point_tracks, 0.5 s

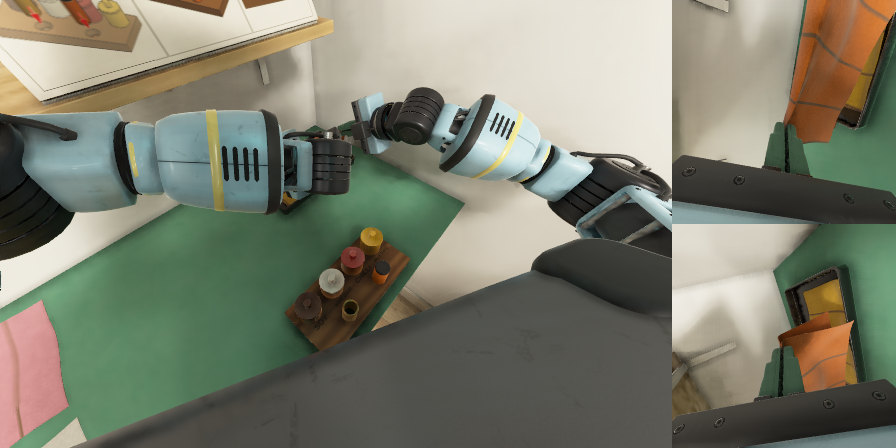R 21 -234 557, -60 -22 77, 30 83 47, 2. L -137 -126 475, -59 -23 77, 31 82 48, 2. Base. Head -19 54. Camera 482, 0 -58 -81
0: (379.6, 122.9, 0.464)
1: (342.0, 124.1, 0.551)
2: (344.6, 133.2, 0.562)
10: (296.3, 164.9, 0.382)
11: (272.5, 168.3, 0.480)
12: (267.9, 158.5, 0.470)
base: (0.000, 0.000, 0.000)
head: (-0.330, 0.948)

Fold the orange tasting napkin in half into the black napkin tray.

0: (376.1, 120.1, 0.473)
1: (339.1, 121.5, 0.559)
2: (341.8, 130.9, 0.570)
10: (295.2, 161.1, 0.389)
11: (271.3, 165.4, 0.486)
12: (266.5, 155.2, 0.475)
